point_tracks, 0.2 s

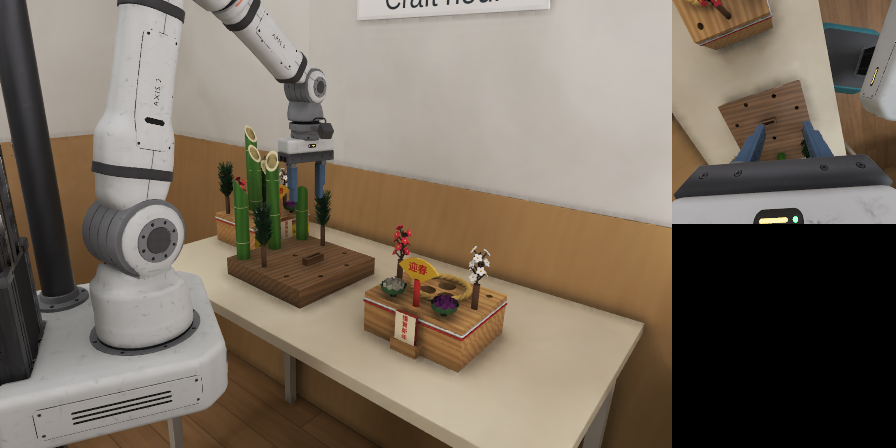R -64 -65 1046, -1 95 30, -82 16 -55, 53. Base. Camera 507, 1 -95 -31
0: (305.0, 136.9, 1.010)
1: (319.6, 190.7, 1.066)
2: (290.7, 195.1, 1.026)
base: (0.000, 0.000, 0.000)

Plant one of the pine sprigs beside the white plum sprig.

0: (283.4, 134.1, 1.033)
1: (298.3, 186.7, 1.091)
2: (269.7, 191.0, 1.049)
base: (0.000, 0.000, 0.001)
